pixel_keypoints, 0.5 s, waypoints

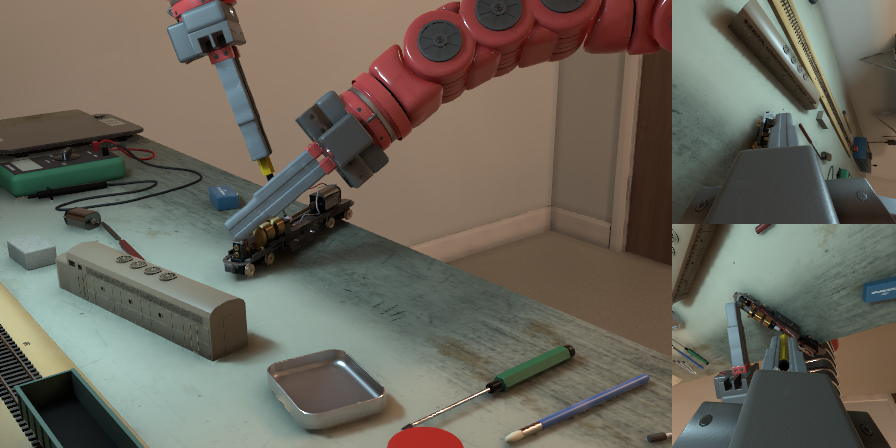R -75 -76 823, 34 93 16, 4 -18 98, 10. L -84 1 751, -76 65 -7, -63 -76 -14, 0. Camera 1140, -3 -95 -32

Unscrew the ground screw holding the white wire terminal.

R384202500423384505426380494 L507372501398489501412514501
